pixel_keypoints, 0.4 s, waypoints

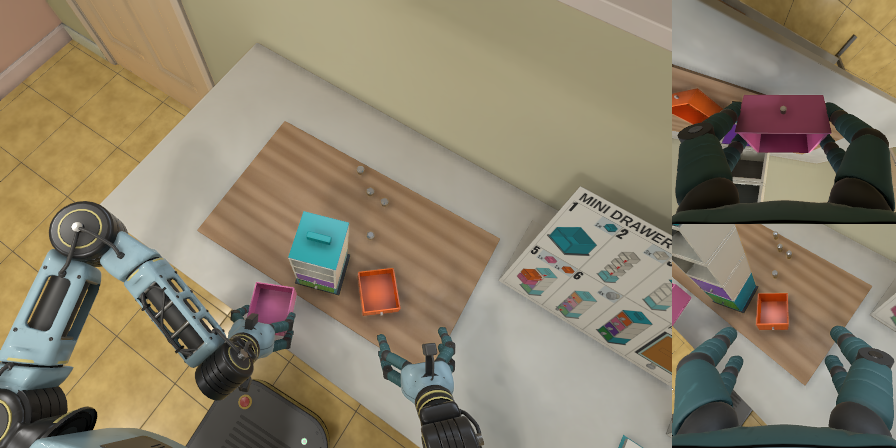R 143 224 790, -7 -37 93, 99 -10 3, 97, tips 18 -57 131, 19 56 131, -19 56 131, -19 -57 131. L -142 202 880, 14 -12 98, -98 -14 13, 78, tips 19 47 131, 19 -48 132, -19 -48 131, -19 47 131. Base. Camera 1855, 0 -36 -93

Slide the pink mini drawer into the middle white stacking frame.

R593749500544684500606673500r500500500 L448677462444629464484647468t500484500i500525499m500525499r500476498 B500500500
